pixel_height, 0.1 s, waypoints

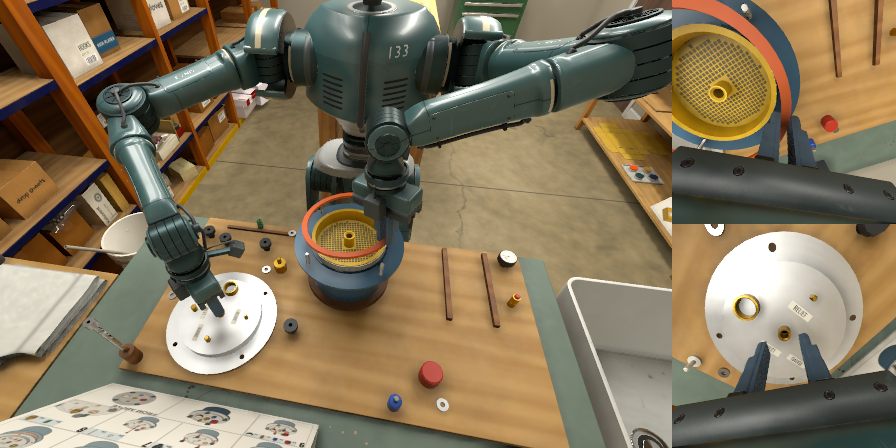R -261 588 319, 1 100 0, 64 -1 -77, 36. L 90 453 382, 9 99 -8, 77 -13 -63, 10. Base. Camera 676, -1 74 68, 100 1 0

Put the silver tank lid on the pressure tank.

R214303081501500501493 L385238215501501500496 B500500500
